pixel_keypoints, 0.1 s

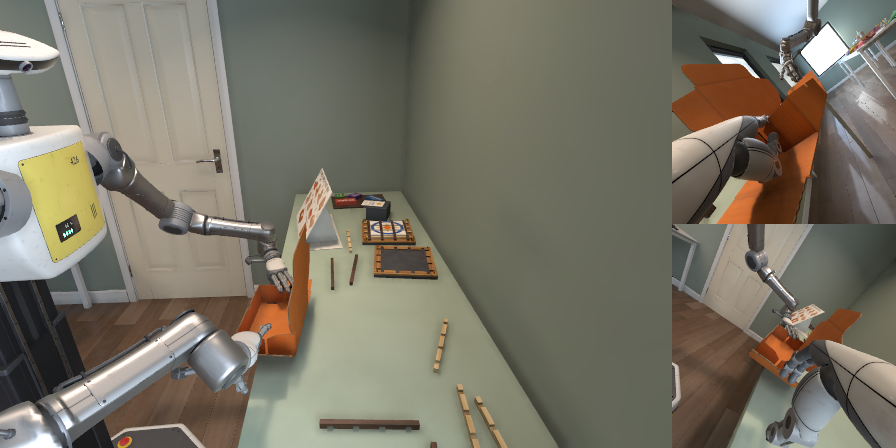R -202 332 834, 3 80 60, 3 -60 80, 66, tips 12 10 134, 25 92 136, 6 92 135, -19 156 105. L -196 262 1323, 27 96 -9, -30 17 94, 54, tips 29 -91 95, 26 -156 103, 4 -166 110, -20 -161 100. Base. Camera 1524, -2 -92 -39

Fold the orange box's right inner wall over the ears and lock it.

R402683514408755517415707509t500500500i500500500m500500500r500499501 L436561500443610498445610505t500500502i504501501m500500500r499503503 B500500500
